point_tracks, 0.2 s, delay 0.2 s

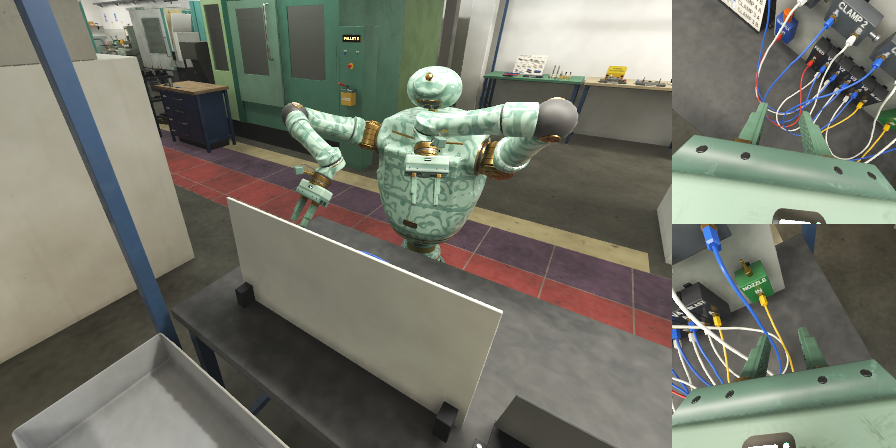R -114 -12 1022, -47 88 2, -67 -37 64, 40. L 235 -61 873, -8 99 -15, -99 -7 12, 45. Base. Camera 701, -1 -86 -52
0: (316.5, 185.1, 1.020)
1: (304.2, 222.6, 1.003)
2: (292.7, 215.7, 1.042)
10: (425.4, 157.0, 0.891)
11: (411.0, 199.4, 0.877)
12: (435.9, 200.8, 0.869)
base: (0.000, 0.000, 0.000)

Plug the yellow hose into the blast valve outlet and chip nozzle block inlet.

0: (327.5, 159.1, 1.030)
1: (311.6, 195.2, 1.019)
2: (302.2, 187.0, 1.071)
10: (450.2, 137.4, 0.858)
11: (436.1, 181.4, 0.844)
12: (464.5, 182.2, 0.838)
